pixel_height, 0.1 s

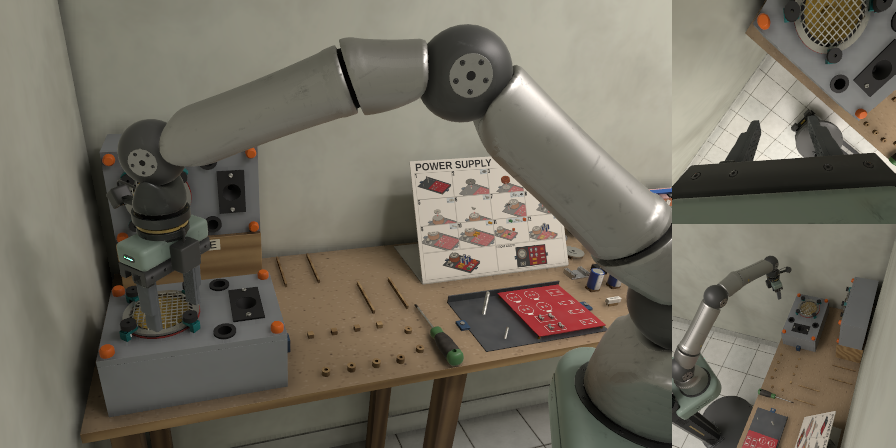R -207 419 560, 0 100 0, 50 0 87, 60. Base. Camera 670, 2 45 89, 100 -4 0

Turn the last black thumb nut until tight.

done
